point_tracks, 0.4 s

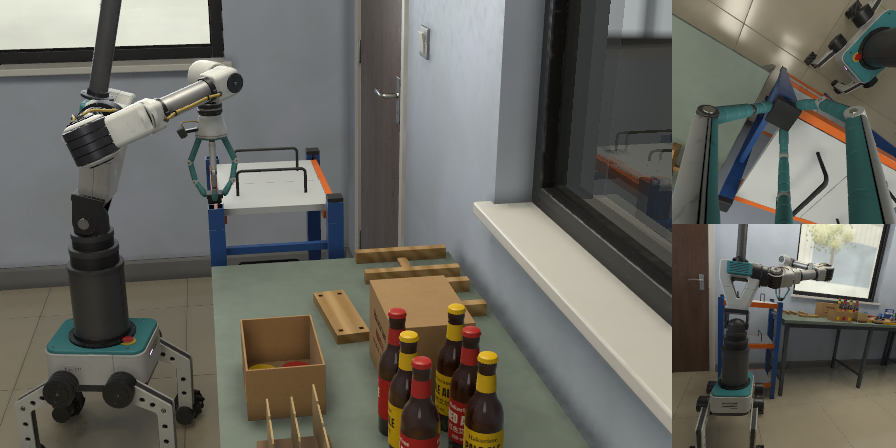R -302 -76 2243, 1 94 34, -15 -34 93, 40, tips 0 -25 198, 23 13 199, -24 14 199. Base. Camera 1620, -1 -94 -34
0: (211.0, 145.9, 2.202)
1: (213.9, 196.3, 2.215)
2: (213.2, 189.0, 2.271)
3: (0.000, -0.025, 0.198)
4: (0.023, 0.013, 0.199)
5: (-0.024, 0.014, 0.199)
base: (0.000, 0.000, 0.000)

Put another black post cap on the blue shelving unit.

0: (211.2, 150.6, 2.204)
1: (214.4, 200.0, 2.225)
2: (213.9, 194.3, 2.266)
3: (0.000, -0.013, 0.195)
4: (-0.001, 0.003, 0.191)
5: (0.000, 0.004, 0.191)
